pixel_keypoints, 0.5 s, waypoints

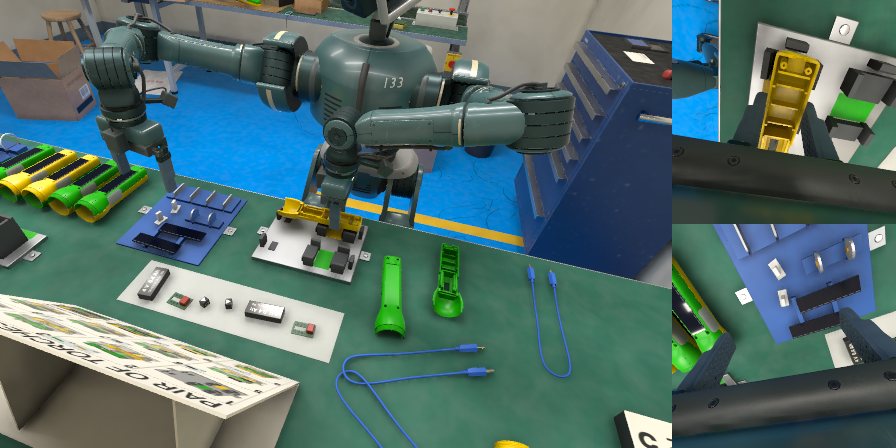R -374 -95 724, -7 73 68, 90 34 -27, 110. L 3 -14 784, -6 74 67, -27 64 -72, 35. Base. Camera 571, 6 -74 -67

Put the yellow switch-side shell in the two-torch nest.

R292344500 L504428514497506515504485509
